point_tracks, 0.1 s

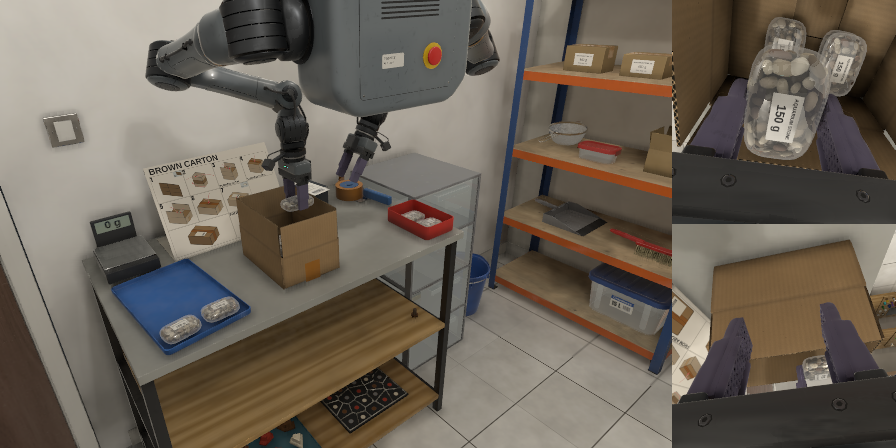R 35 -149 1406, -40 91 10, 59 33 -73, 57. L -110 -63 1285, 3 90 44, -59 -33 73, 55. Base. Camera 714, -3 -90 -44
0: (362.2, 137.8, 1.395)
1: (339.0, 171.1, 1.434)
2: (354.3, 177.6, 1.378)
10: (292.6, 159.4, 1.232)
11: (288.9, 196.6, 1.312)
12: (303.2, 204.6, 1.257)
base: (0.000, 0.000, 0.000)

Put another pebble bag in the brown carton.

0: (362.2, 137.7, 1.395)
1: (338.9, 171.1, 1.434)
2: (354.2, 177.5, 1.378)
10: (296.2, 173.9, 1.255)
11: (293.6, 210.3, 1.330)
12: (305.0, 217.1, 1.286)
